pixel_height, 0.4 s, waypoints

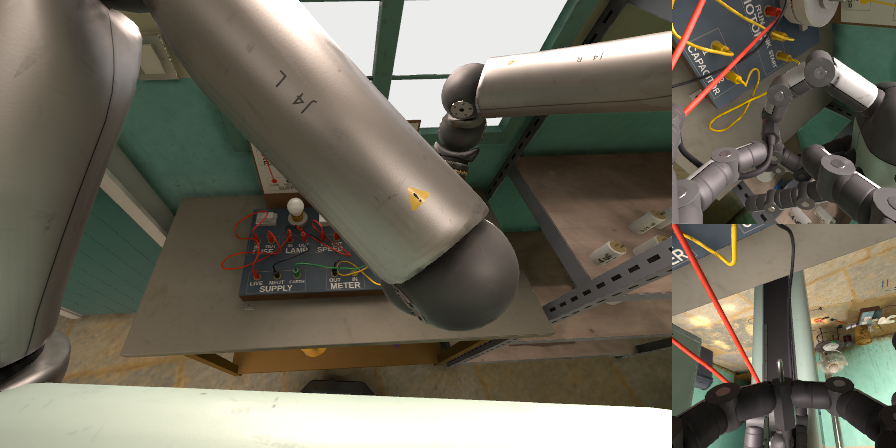R 174 450 260, -20 74 -64, 95 0 -30, 6, tips 0 -13 128, 23 78 145, 0 10 130, -23 82 144. L 163 399 242, 36 74 57, 25 -67 70, 23, tips 0 21 145, 23 -74 148, 0 -19 147, -23 -102 129. Base. Head 2 53. Camera 662, 0 81 59, 100 0 0

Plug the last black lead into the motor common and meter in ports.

R425253214500500500494t500514493i500500500m500474479r500500500 L432254268488497502499t500500500i500451455m500500500r500500500 B500500500
